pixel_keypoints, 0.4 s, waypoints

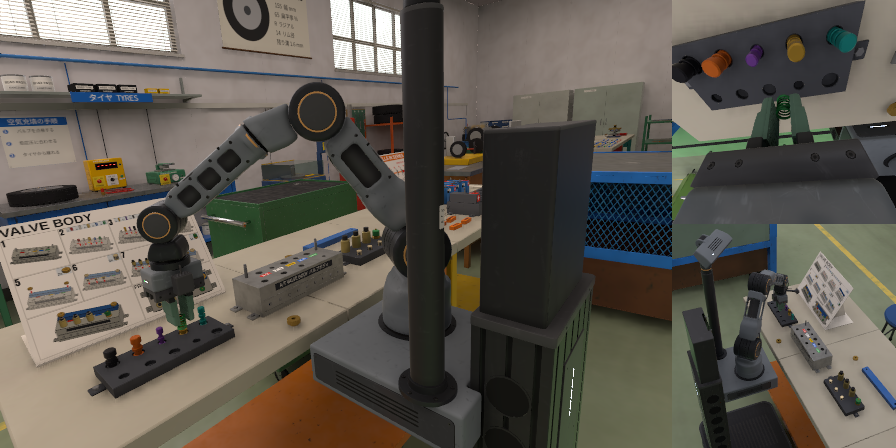R -304 177 732, 6 97 25, 66 -22 71, 17. Base. Camera 1262, -7 -97 -24

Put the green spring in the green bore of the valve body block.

R388496640392575645399571625 B500500500
